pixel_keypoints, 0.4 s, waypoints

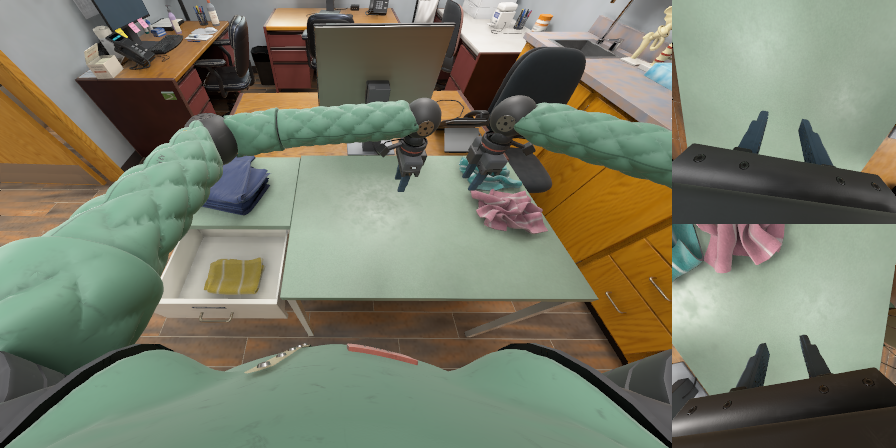R 420 -136 702, 1 57 82, 0 82 -57, 44. L 202 -132 706, -1 57 82, 1 -82 57, 44. Base. Head 0 54. Camera 1510, 0 -58 -82

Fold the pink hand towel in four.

R653386501 L573388501 B500471500
